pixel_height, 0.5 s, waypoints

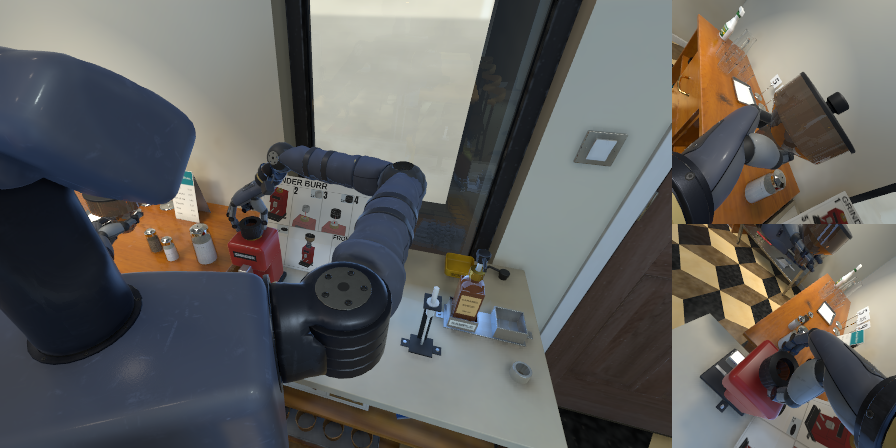R -233 529 709, 1 100 0, -100 1 3, 52, tips 16 13 125, 25 79 126, 6 79 125, -10 43 56, -22 42 51. L -496 459 655, 47 4 88, 88 -4 -47, 18, tips 18 -38 124, 24 -80 129, 3 -63 127, -13 -113 120, -31 -111 98. Base. Camera 763, 0 59 80, 100 0 0

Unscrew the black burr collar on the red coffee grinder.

R250224235500392500485t501538490i497480496m499480494r500500500l500500500 L134215303500500500485t503481494i499511499m500504499r500500500l500499499 B500500500
